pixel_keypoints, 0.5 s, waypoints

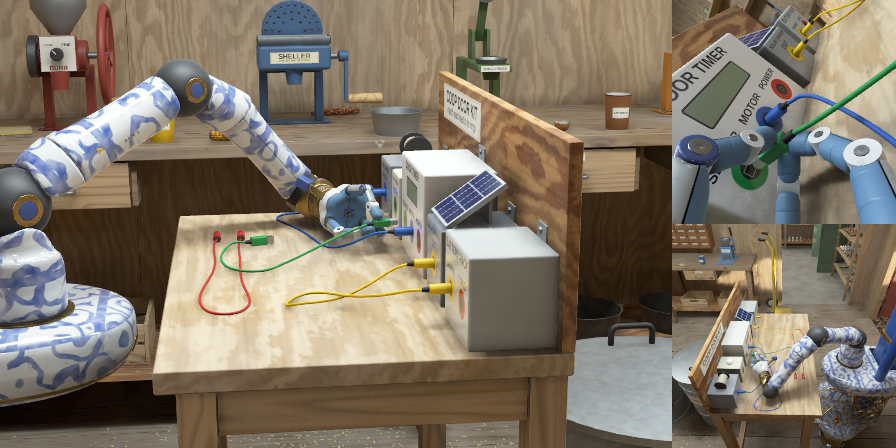R 63 1 1821, 48 23 -85, -11 97 20, 7, tips 0 -15 145, 9 8 143, -5 7 142. Base. Camera 474, -1 -97 -23

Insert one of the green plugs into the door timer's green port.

R506475501543490502542508501t501513493i492492495m505492496 B501499500
